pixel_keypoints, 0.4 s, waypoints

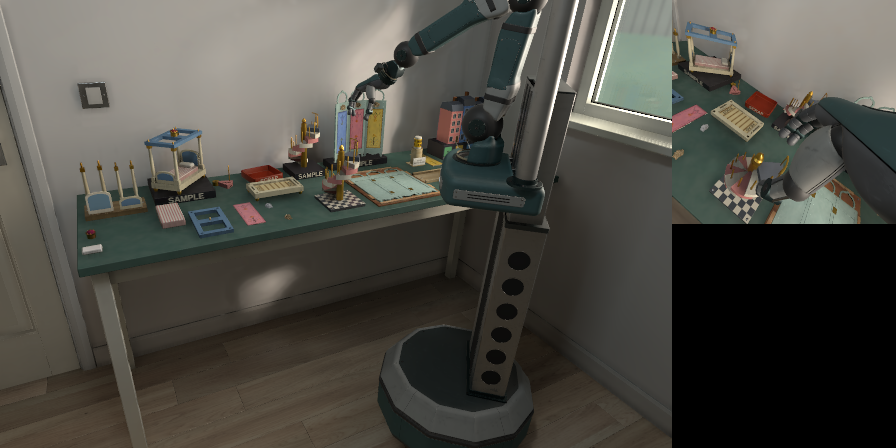R 75 -359 1504, -28 92 26, -58 -38 72, 62, tips 15 8 124, 22 85 125, 4 85 125. Base. Camera 1479, 3 -89 -45

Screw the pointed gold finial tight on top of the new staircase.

done
